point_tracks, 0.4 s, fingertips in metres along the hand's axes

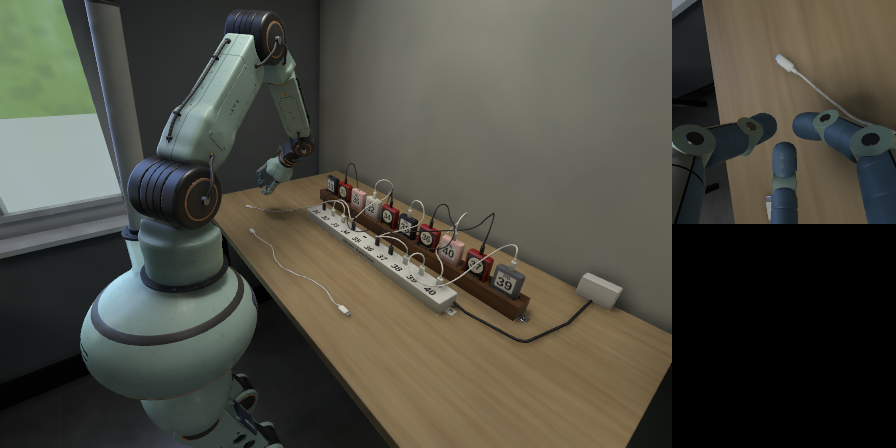R -256 -132 1161, -60 51 62, 74 64 19, 14, tips 0 -15 146, 13 8 147, -13 8 147. Base. Camera 556, 3 -88 -48
0: (280.4, 166.0, 1.086)
1: (260.4, 183.4, 1.157)
2: (267.8, 189.7, 1.164)
3 thumb: (0.000, -0.015, 0.146)
4 index: (0.013, 0.008, 0.147)
5 middle: (-0.013, 0.008, 0.147)
base: (0.000, 0.000, 0.000)

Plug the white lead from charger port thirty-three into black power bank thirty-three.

0: (273.8, 177.0, 1.148)
1: (251.4, 191.9, 1.206)
2: (257.8, 198.9, 1.212)
